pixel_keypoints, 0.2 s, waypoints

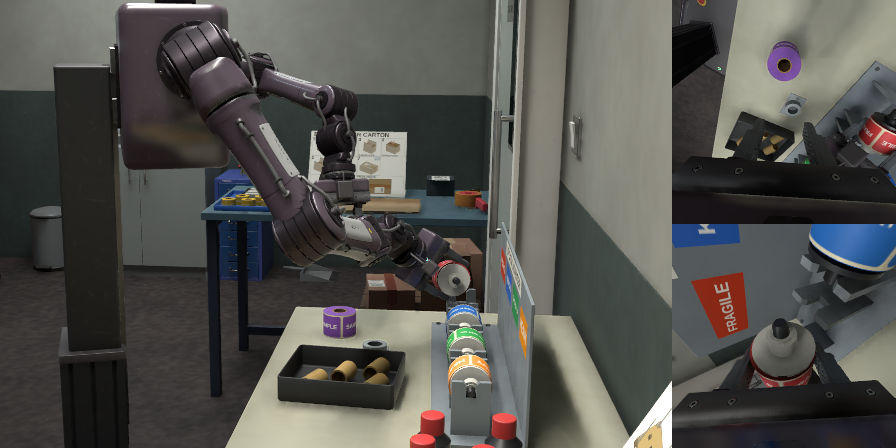R 235 110 1843, 69 42 59, -52 86 -1, 67. L 18 32 1850, 8 99 -13, 97 -5 24, 48. Base. Camera 614, 0 -98 -20

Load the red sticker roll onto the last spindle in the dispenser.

R583542504631557501608602506 B500500500
